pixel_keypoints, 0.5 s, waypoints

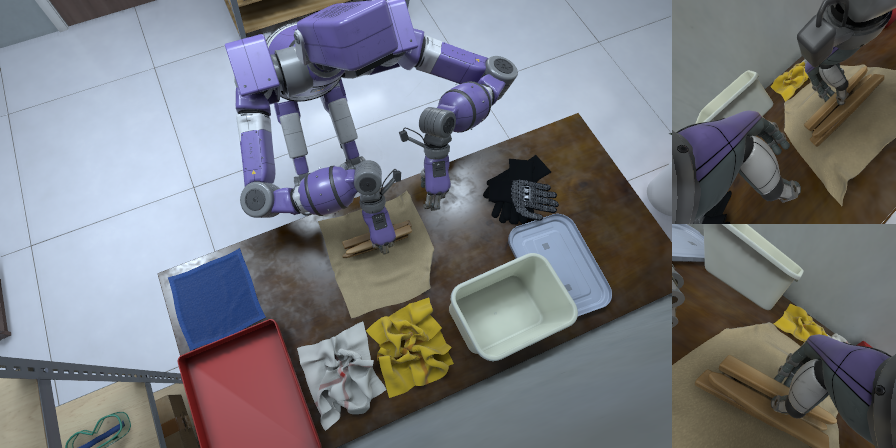R 128 45 1218, 0 37 93, 33 88 -35, 18, tips 15 27 124, 24 59 126, 6 60 125, -11 43 56. L 255 -82 1225, 1 37 93, -16 -92 37, 50, tips 15 -14 124, 24 -79 125, 6 -79 125, -10 -41 66. Base. Camera 1200, 0 -35 -94

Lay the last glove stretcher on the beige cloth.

R549499500541512501548534499t500495500i500506500m500506500r500500500 L598425500586437501592474499t500499500i500500500m500500500r500500500 B500500500
